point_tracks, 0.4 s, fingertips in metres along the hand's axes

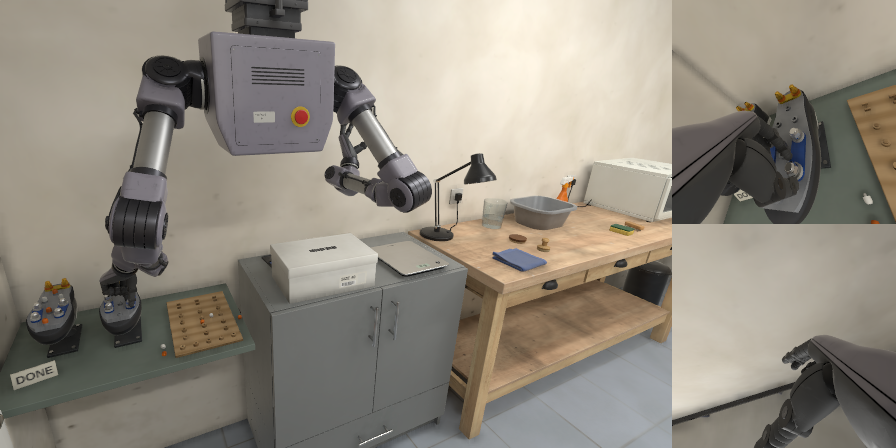R 98 -338 1372, 67 -74 10, -72 -59 37, 96, tips 15 -12 123, 26 105 124, 5 106 125, -16 106 122, -40 102 103. L -618 226 1142, -2 94 34, 81 22 -55, 12, tips 15 -27 124, 22 -65 126, 5 -43 74, -11 -40 66, -27 -38 59. Base. Camera 813, 3 -94 -34
0: (340.2, 152.4, 1.360)
1: (374.9, 136.4, 1.350)
2: (350.7, 120.0, 1.393)
3 thumb: (0.015, -0.012, 0.123)
4 index: (0.026, 0.105, 0.124)
5 middle: (0.005, 0.106, 0.125)
6 ring: (-0.016, 0.106, 0.122)
7 little: (-0.040, 0.102, 0.103)
10: (119.9, 262.5, 1.102)
11: (129.4, 300.9, 1.134)
12: (123.8, 297.4, 1.151)
13 thumb: (0.015, -0.027, 0.124)
14 index: (0.022, -0.065, 0.126)
15 middle: (0.005, -0.043, 0.074)
16 ring: (-0.011, -0.040, 0.066)
17 little: (-0.027, -0.038, 0.059)
base: (0.000, 0.000, 0.000)

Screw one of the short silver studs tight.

0: (340.4, 152.4, 1.360)
1: (375.0, 136.3, 1.351)
2: (350.8, 119.9, 1.393)
10: (120.5, 262.6, 1.101)
11: (132.8, 298.8, 1.146)
12: (121.0, 299.8, 1.138)
13 thumb: (0.014, -0.027, 0.124)
15 middle: (0.005, -0.043, 0.073)
